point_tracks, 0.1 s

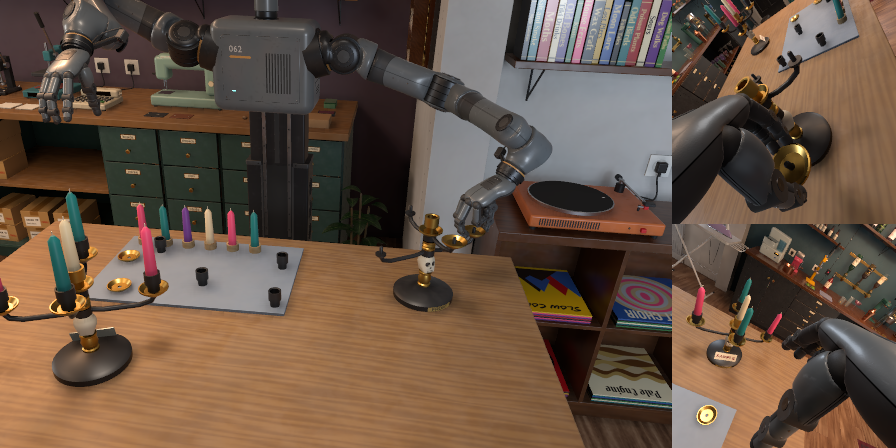R -544 -236 1120, 8 95 29, -18 30 -94, 96, tips 17 -13 122, 29 106 123, 6 107 125, -18 107 121. L 317 10 1228, -6 89 45, 92 -13 38, 45, tips 16 -9 123, 26 -71 125, 6 -71 125, -14 -43 58. Camera 1557, 3 -90 -44
0: (66.3, 52.8, 1.086)
1: (95.5, 109.3, 1.175)
2: (60.9, 114.8, 1.066)
3: (0.017, -0.013, 0.122)
4: (0.029, 0.106, 0.123)
5: (0.006, 0.107, 0.125)
6: (-0.018, 0.107, 0.121)
10: (480.7, 179.3, 1.175)
11: (482.6, 225.4, 1.241)
12: (459.6, 229.0, 1.216)
13: (0.016, -0.009, 0.123)
14: (0.026, -0.071, 0.125)
15: (0.006, -0.071, 0.125)
16: (-0.014, -0.043, 0.058)

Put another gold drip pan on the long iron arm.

10: (480.7, 179.7, 1.175)
11: (480.0, 226.1, 1.238)
12: (462.2, 228.9, 1.219)
13: (0.016, -0.018, 0.123)
14: (0.026, -0.066, 0.124)
15: (0.006, -0.068, 0.124)
16: (-0.013, -0.042, 0.058)
